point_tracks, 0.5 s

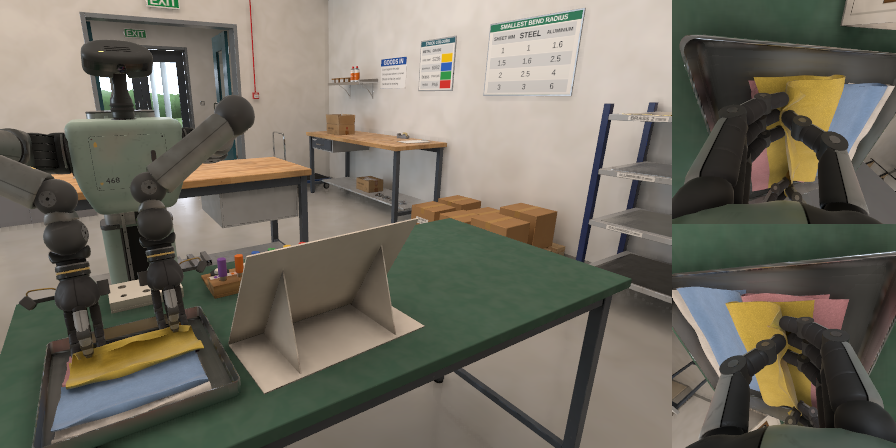R -503 253 840, 19 98 0, -47 9 88, 0, tips 0 -7 143, 23 4 144, 0 11 147, -23 4 145. L -366 227 935, 18 98 0, 47 -9 -88, 0, tips 0 6 143, 23 -4 144, 0 -11 147, -23 -4 144. Base. Camera 537, 0 -95 -30
0: (76.0, 289.8, 0.840)
1: (86.8, 348.7, 0.831)
2: (87.3, 347.0, 0.849)
3: (0.000, -0.007, 0.143)
4: (0.023, 0.004, 0.144)
5: (0.000, 0.011, 0.147)
6: (-0.023, 0.004, 0.145)
10: (163.2, 271.3, 0.936)
11: (173.5, 324.1, 0.927)
12: (172.4, 323.0, 0.944)
13: (0.000, 0.006, 0.143)
14: (0.023, -0.004, 0.144)
15: (0.000, -0.011, 0.147)
16: (-0.023, -0.004, 0.144)
base: (0.000, 0.000, 0.000)

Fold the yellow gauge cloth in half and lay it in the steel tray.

0: (76.5, 288.5, 0.842)
1: (86.9, 347.7, 0.830)
2: (87.6, 345.1, 0.856)
3: (0.000, -0.016, 0.145)
4: (0.023, 0.014, 0.146)
5: (0.000, 0.014, 0.146)
6: (-0.023, 0.014, 0.146)
10: (163.3, 270.1, 0.938)
11: (173.5, 323.0, 0.926)
12: (171.9, 321.4, 0.951)
13: (0.000, 0.016, 0.145)
14: (0.023, -0.014, 0.146)
15: (0.000, -0.014, 0.146)
16: (-0.023, -0.014, 0.146)
